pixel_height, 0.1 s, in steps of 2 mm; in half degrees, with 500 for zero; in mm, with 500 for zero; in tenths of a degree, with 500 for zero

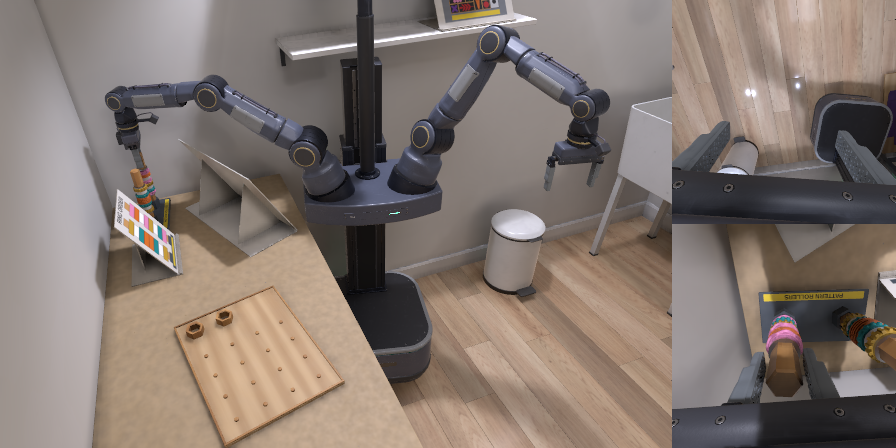R -716 728 1471, 0 100 0, 31 0 -95, 38. L 602 684 1128, 0 100 0, -100 0 -8, 110. Base. Camera 1730, -3 57 82, 100 5 0

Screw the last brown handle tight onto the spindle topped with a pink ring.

R139161501500500500462 L568183523 B500500500
